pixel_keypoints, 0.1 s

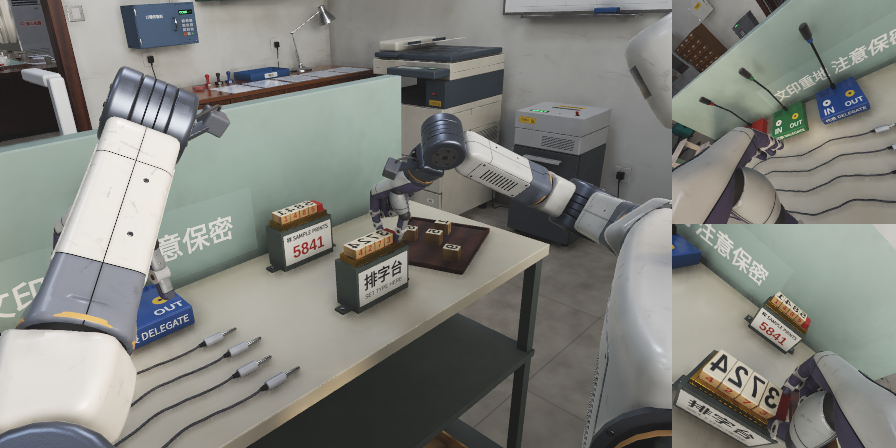R 102 16 1000, 3 91 42, -65 -30 70, 15, tips 15 26 124, 16 67 125, 6 45 63, -10 43 56, -22 42 51. L -238 63 600, 5 91 40, 87 15 -47, 96, tips 15 12 123, 21 -106 124, 4 -106 125, -13 -107 122, -28 -104 102. Camera 1295, -5 -92 -40

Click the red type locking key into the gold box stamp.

R550426504555517508547512498t506538483i507462482m500500500r500499500l501499500 L269432507329594506260564506
